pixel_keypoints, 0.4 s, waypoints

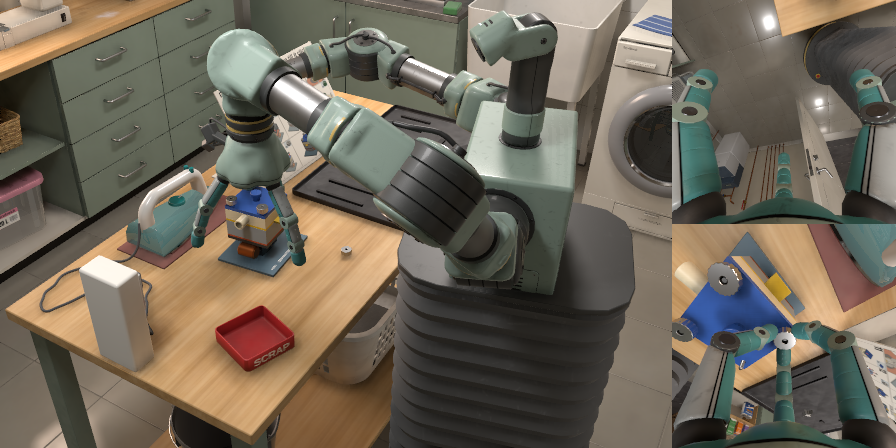R -200 -100 1725, 0 82 57, 9 -57 82, 19, tips 0 -16 146, 16 9 146, -16 9 146. L -106 8 1013, 1 82 57, 28 -55 79, 142, tips 0 82 147, 71 -41 147, -71 -41 147. Base. Camera 1060, 0 -82 -57

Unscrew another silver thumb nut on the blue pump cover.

R410365501417436506410431496t500506497i492495496m509497496 L416393500442461500399559500 B500500500
